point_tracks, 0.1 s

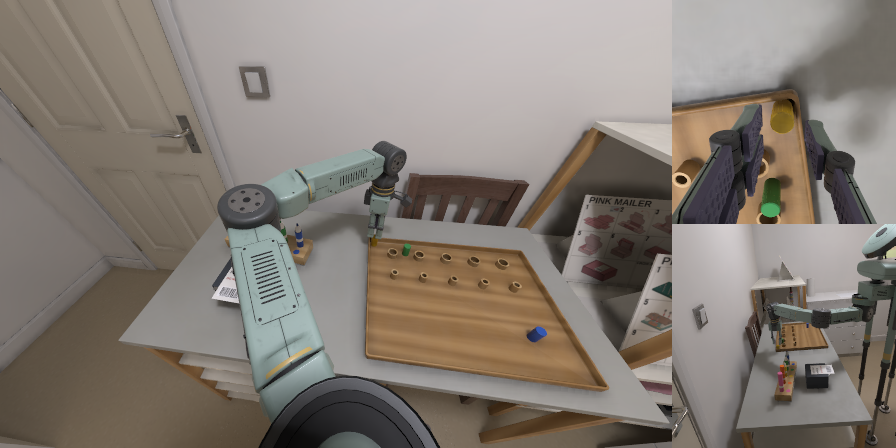R 131 15 732, 0 74 67, 28 -64 71, 34. Base. Camera 581, 0 -74 -67
0: (380.1, 197.5, 0.651)
1: (373.7, 233.1, 0.713)
2: (376.3, 222.2, 0.751)
base: (0.000, 0.000, 0.000)

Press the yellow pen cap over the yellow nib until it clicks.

0: (379.9, 197.6, 0.651)
1: (373.7, 233.1, 0.713)
2: (376.3, 222.2, 0.751)
